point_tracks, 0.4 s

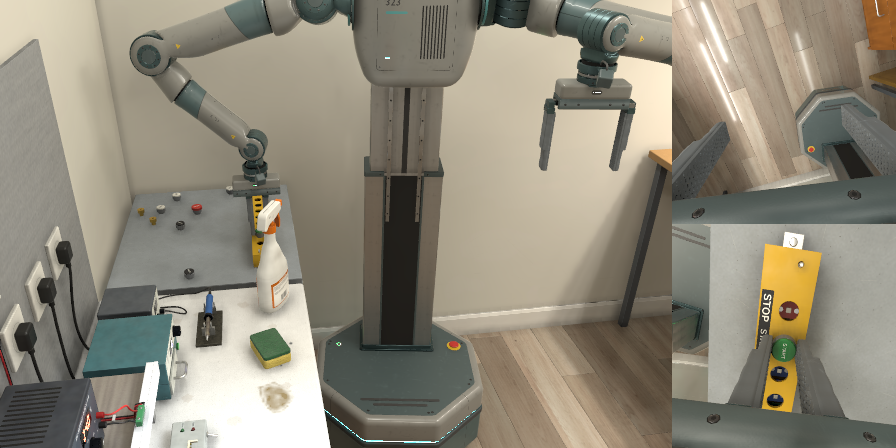R -219 16 1831, 1 88 48, -99 7 -11, 27. L 484 -121 1272, 1 88 48, -100 -1 4, 128. Base. Camera 948, -1 -88 -48
0: (255.9, 190.8, 1.774)
1: (266.9, 228.0, 1.834)
2: (250.5, 229.2, 1.828)
10: (588.8, 104.0, 1.214)
11: (540.4, 162.0, 1.274)
12: (615.7, 162.4, 1.269)
base: (0.000, 0.000, 0.000)

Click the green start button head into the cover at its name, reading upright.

0: (256.5, 196.9, 1.783)
1: (263.0, 234.0, 1.841)
2: (255.8, 234.6, 1.839)
10: (589.2, 104.2, 1.215)
11: (540.8, 162.3, 1.275)
12: (616.1, 162.7, 1.269)
